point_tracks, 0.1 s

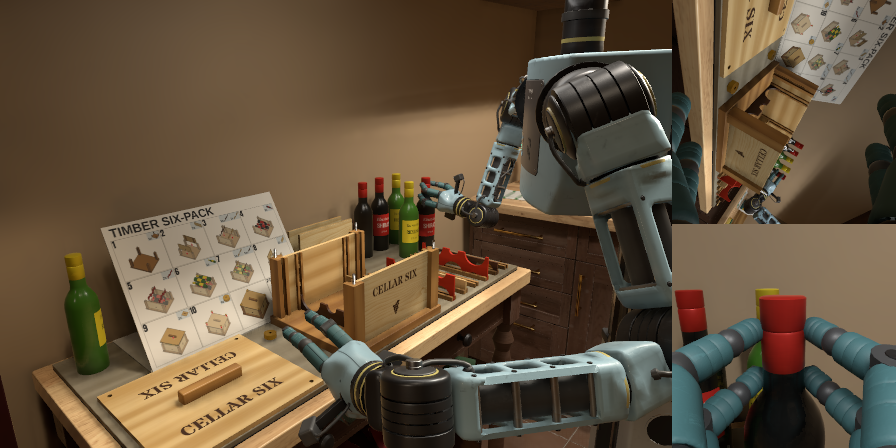R 284 -106 1541, -58 -38 72, 81 -19 56, 22, tips 18 -19 130, 19 19 131, -19 19 131, -19 -19 131. L -12 190 659, -40 8 91, -51 -85 -14, 112, tips 19 66 131, 19 -66 131, -19 -66 131, -19 66 131. Base. Camera 533, -3 -96 -27
0: (454.9, 202.6, 1.455)
1: (421.1, 190.1, 1.530)
2: (430.5, 188.1, 1.553)
3: (0.018, -0.019, 0.130)
4: (0.019, 0.019, 0.131)
5: (-0.019, 0.019, 0.131)
6: (-0.019, -0.019, 0.131)
10: (366.5, 384.2, 0.549)
11: (300.2, 324.6, 0.650)
12: (350.4, 404.2, 0.668)
13: (0.019, 0.066, 0.131)
14: (0.019, -0.066, 0.131)
15: (-0.019, -0.066, 0.131)
16: (-0.019, 0.066, 0.131)
base: (0.000, 0.000, 0.000)

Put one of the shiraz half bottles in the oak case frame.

0: (454.7, 200.2, 1.453)
1: (422.9, 187.4, 1.532)
2: (428.7, 186.2, 1.547)
3: (0.018, 0.004, 0.119)
4: (0.019, -0.018, 0.108)
5: (-0.019, -0.018, 0.109)
6: (-0.019, 0.018, 0.108)
10: (366.2, 384.3, 0.550)
11: (300.0, 324.6, 0.650)
12: (350.2, 404.2, 0.669)
